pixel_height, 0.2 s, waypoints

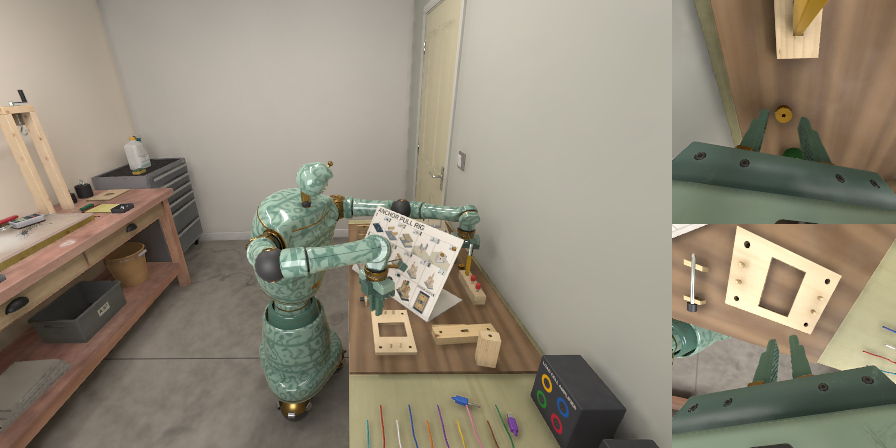R 93 633 758, 0 100 0, 53 0 -85, 17. L 506 718 1149, 0 100 0, -96 0 29, 42. Base. Camera 765, -2 41 91, 100 5 0

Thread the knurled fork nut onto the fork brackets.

R375308131 L461262034500501499500 B500500500
